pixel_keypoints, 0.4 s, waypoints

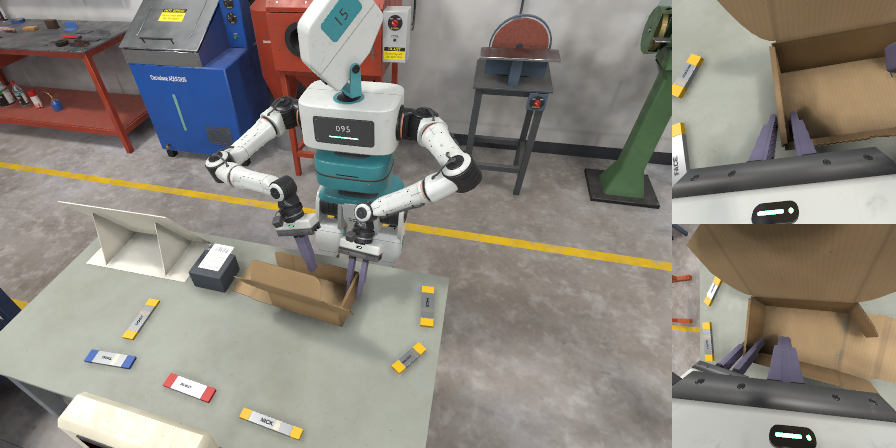R -73 128 1260, 30 88 36, -84 6 54, 0. L 57 212 1307, -14 96 23, -92 -21 33, 25. Base. Camera 1869, -7 -74 -67

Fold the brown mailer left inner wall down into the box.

R463510500479561498472561502 L523545500514598497519599503 B500500500
